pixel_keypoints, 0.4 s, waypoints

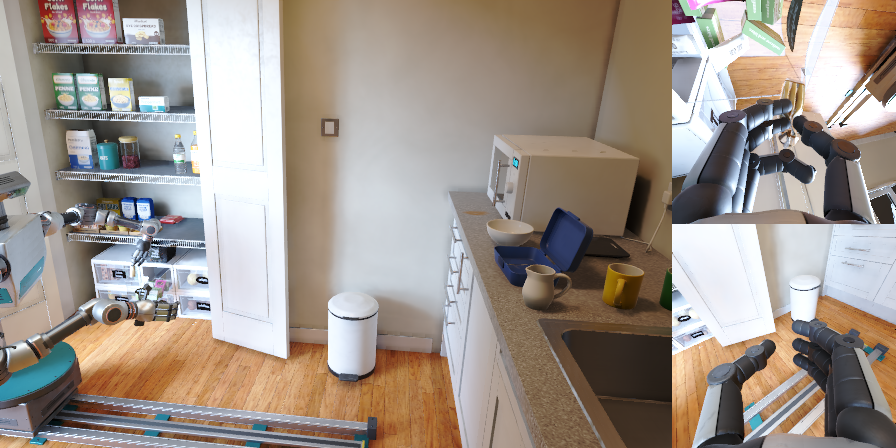R -604 307 1752, 62 7 78, 75 23 -61, 19, tips 0 -19 145, 23 18 146, 0 17 146, -23 18 147. L -1124 217 2673, -46 88 9, -7 6 -100, 2, tips 0 20 145, 23 -1 142, 0 -1 141, -23 22 98. Base. Camera 1493, 1 -95 -32

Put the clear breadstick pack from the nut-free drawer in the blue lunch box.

R306626500332619502340627498t500500500i500500500m500500500r500500499 L307512465297542467298541463t500499499i500500500m500502499r500500500 B500500500
